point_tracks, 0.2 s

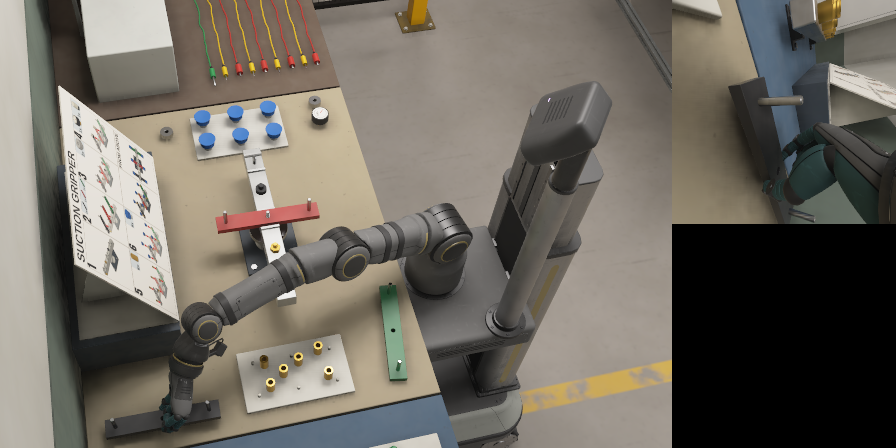R -331 374 1724, -59 54 61, 18 82 -55, 18, tips 13 18 104, 14 60 105, 6 37 59. Base. Camera 2491, 5 -57 -82
0: (194.0, 390.5, 1.652)
1: (162.7, 407.7, 1.735)
2: (164.1, 425.9, 1.714)
3: (0.013, 0.018, 0.104)
4: (0.014, 0.060, 0.105)
5: (0.006, 0.037, 0.059)
base: (0.000, 0.000, 0.000)

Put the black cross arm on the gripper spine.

0: (200.0, 370.0, 1.620)
1: (168.0, 392.1, 1.698)
2: (168.9, 403.3, 1.686)
3: (0.017, 0.057, 0.087)
4: (0.019, 0.021, 0.085)
5: (0.006, 0.037, 0.056)
